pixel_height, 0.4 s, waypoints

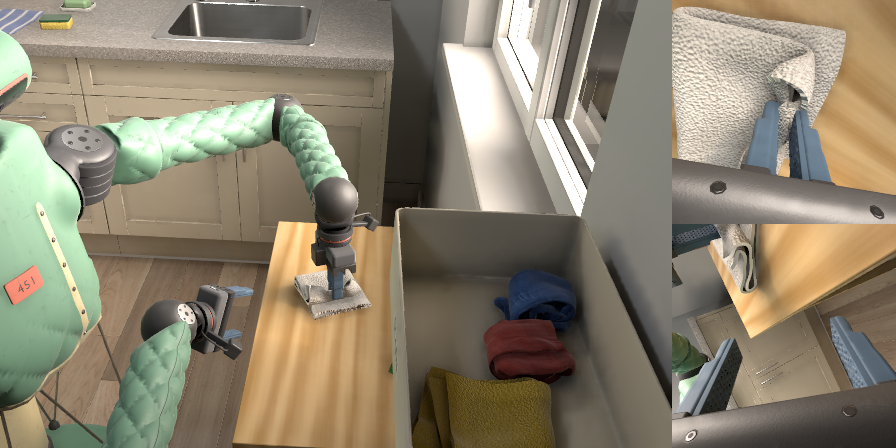R -158 871 980, 43 51 75, -25 86 -44, 74. L 22 899 1084, 3 100 -8, 34 -8 -94, 10. Camera 933, 1 56 83, 100 -3 0

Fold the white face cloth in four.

R239312061 L335290035500500500517
